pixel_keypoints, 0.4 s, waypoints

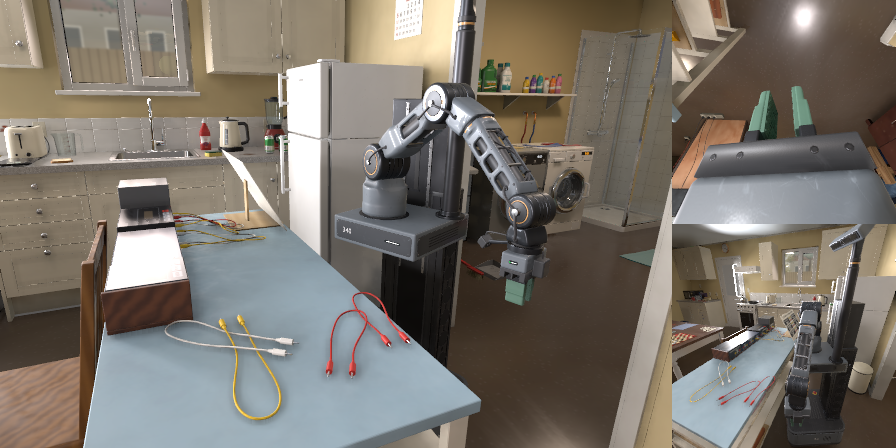R 392 153 908, -1 96 28, 74 -18 65, 22. Base. Camera 472, 1 -96 -28

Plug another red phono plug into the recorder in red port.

R688525501676609501684600501 B529497376
